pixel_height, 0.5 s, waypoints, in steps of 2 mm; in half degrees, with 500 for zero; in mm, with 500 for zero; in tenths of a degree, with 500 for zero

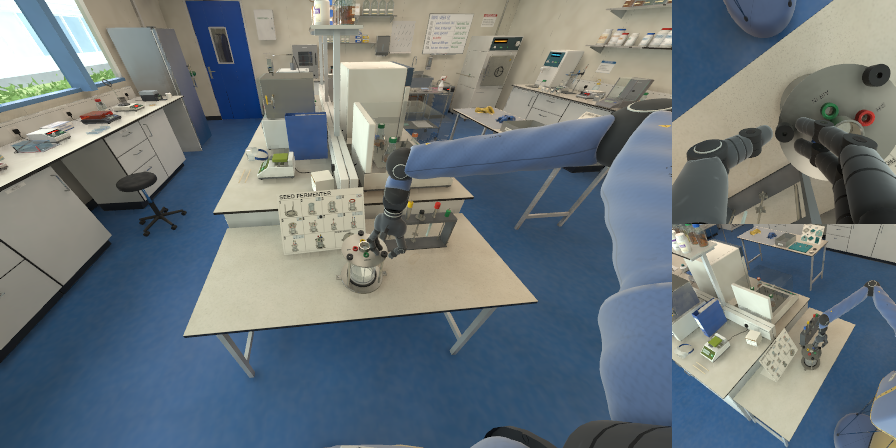R 185 635 586, 0 100 0, -85 0 53, 28, tips 0 -26 177, 15 24 178, -15 25 178. Base. Camera 1641, 0 65 76, 100 0 0

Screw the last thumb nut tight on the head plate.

R384250503500389500500t500500500i500500500m500500500 B500500500
